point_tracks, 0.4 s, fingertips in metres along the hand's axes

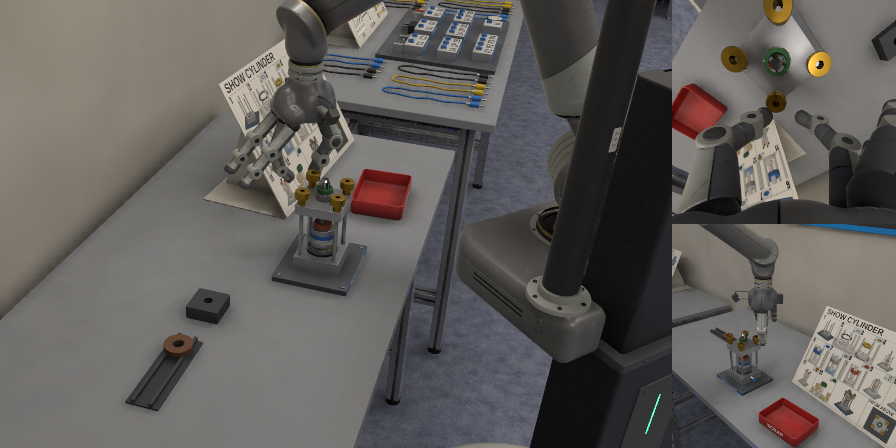R -62 -101 1427, -6 86 52, -87 21 -45, 30, tips 0 -28 176, 30 124 157, 0 25 178, -30 124 157. Base. Camera 824, 6 -86 -51
0: (303.2, 105.8, 1.365)
1: (312.8, 164.9, 1.438)
2: (288.5, 169.7, 1.415)
3 thumb: (0.000, -0.028, 0.176)
4 index: (0.030, 0.124, 0.157)
5 middle: (0.000, 0.025, 0.178)
6 ring: (-0.030, 0.124, 0.157)
base: (0.000, 0.000, 0.000)

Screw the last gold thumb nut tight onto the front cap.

0: (305.1, 110.4, 1.347)
1: (314.7, 169.9, 1.421)
2: (290.1, 174.8, 1.399)
3 thumb: (0.000, -0.027, 0.176)
4 index: (0.030, 0.125, 0.157)
6 ring: (-0.030, 0.125, 0.157)
base: (0.000, 0.000, -0.001)
